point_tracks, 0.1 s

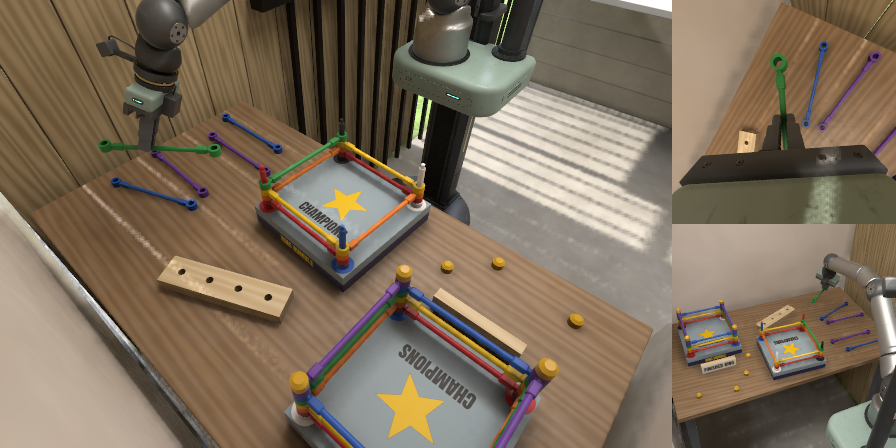R -358 -154 770, -37 73 57, 10 -58 81, 8. Base. Camera 654, -2 -67 -74
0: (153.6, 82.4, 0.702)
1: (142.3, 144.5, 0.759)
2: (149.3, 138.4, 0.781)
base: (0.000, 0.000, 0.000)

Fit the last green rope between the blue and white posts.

0: (181.9, 83.0, 0.689)
1: (172.2, 147.1, 0.747)
2: (175.5, 142.3, 0.763)
